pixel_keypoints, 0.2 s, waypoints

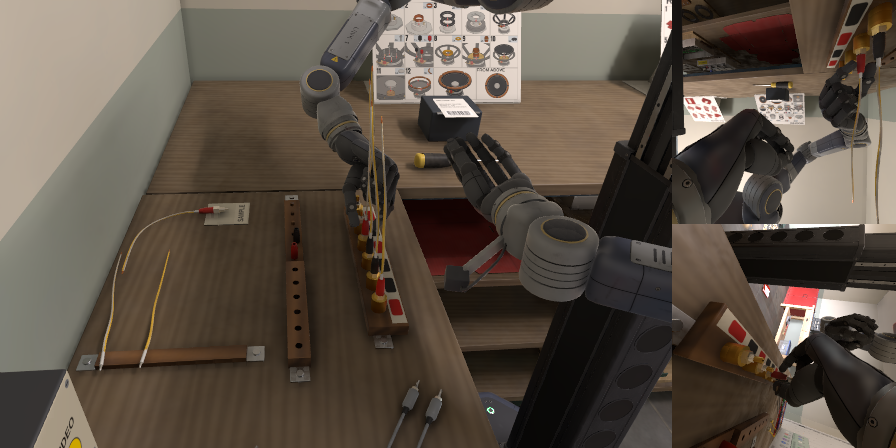R 46 -5 779, -19 93 -30, 98 15 -16, 7, tips 14 31 124, 15 62 125, 7 44 64, -9 41 57, -22 41 51. L 164 -103 696, -44 -82 37, -37 -21 -91, 0, tips 15 -41 123, 22 -51 126, 4 -50 125, -12 -51 122, -27 -53 109. Base. Camera 493, 3 -83 -56

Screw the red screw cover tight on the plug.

R515391498518496492538494506t500500500i500501500m500499506r499499505l501498504 L665493500616384500618391500t500498499i499503499m500501500r500500500l500500500 B500500500
